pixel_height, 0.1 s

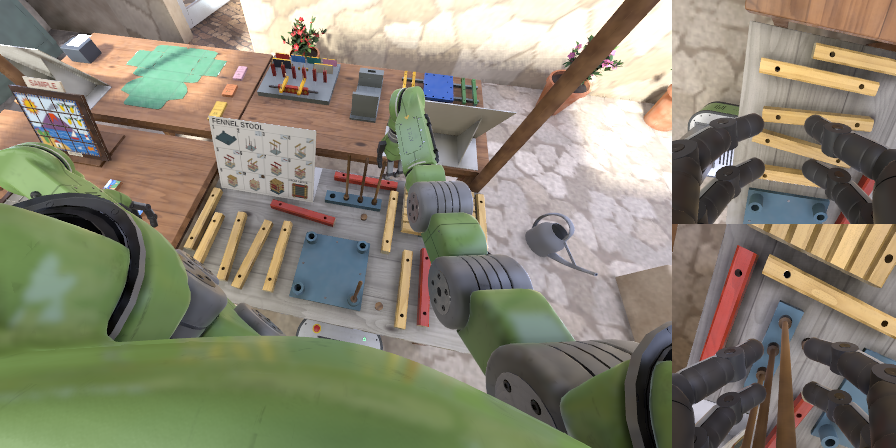R 179 671 541, -1 100 0, 24 0 -97, 28, tips 19 -22 146, 18 22 146, -18 22 146, -18 -22 146. L -504 579 263, 1 100 0, 3 0 100, 28, tips 18 22 147, 18 -22 147, -18 -22 146, -18 22 146. Base. Camera 911, 0 90 44, 100 0 0

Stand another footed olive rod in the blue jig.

R386168239500500500501t500500500i500500500m500483494r500517494 L142230332500500500500t500500500i500500500m500500501r500500501 B500500500
